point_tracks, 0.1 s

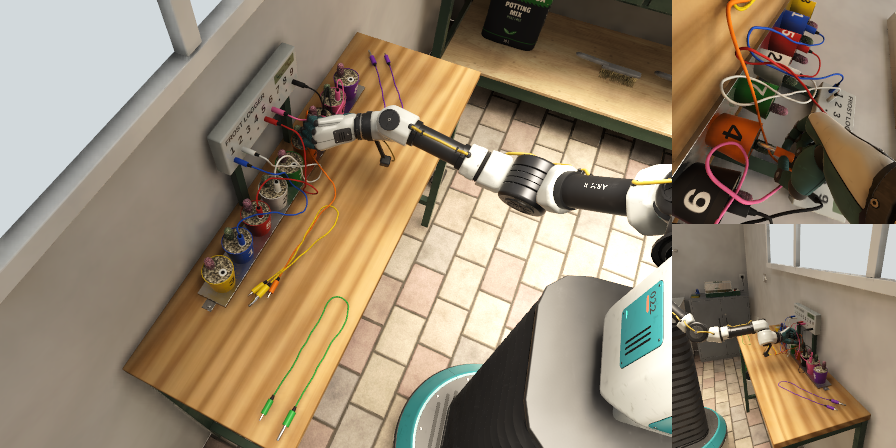R -73 -231 1233, -67 -43 60, -72 57 -40, 2, tips 16 34 107, 18 57 109, 6 46 62, -10 43 56, -22 42 50. Base. Camera 1064, -1 -51 -86
0: (338.4, 142.2, 1.161)
1: (307.3, 122.7, 1.237)
2: (300.4, 127.3, 1.229)
3: (0.016, 0.034, 0.107)
4: (0.018, 0.057, 0.109)
5: (0.006, 0.046, 0.062)
6: (-0.010, 0.043, 0.056)
7: (-0.022, 0.042, 0.050)
base: (0.000, 0.000, 0.000)

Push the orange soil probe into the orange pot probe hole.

0: (338.5, 142.3, 1.159)
1: (307.6, 123.1, 1.236)
2: (301.3, 127.5, 1.229)
3: (0.019, 0.047, 0.101)
4: (0.021, 0.044, 0.102)
5: (0.006, 0.046, 0.063)
7: (-0.022, 0.042, 0.051)
